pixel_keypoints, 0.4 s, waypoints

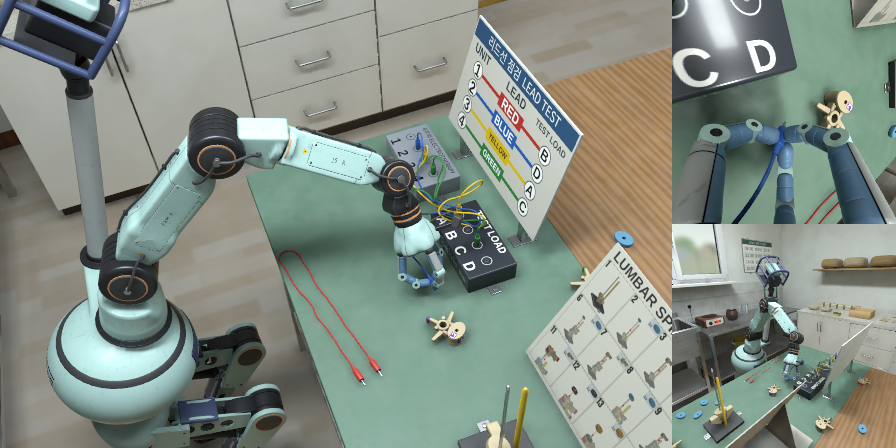R 202 124 1594, 37 87 33, -50 48 -72, 7, tips 0 -14 132, 6 4 139, -10 7 132. Base. Camera 1322, -10 -66 -74

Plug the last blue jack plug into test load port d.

R578504488599574490599582491t500507495i496497498m509492492 B500500500
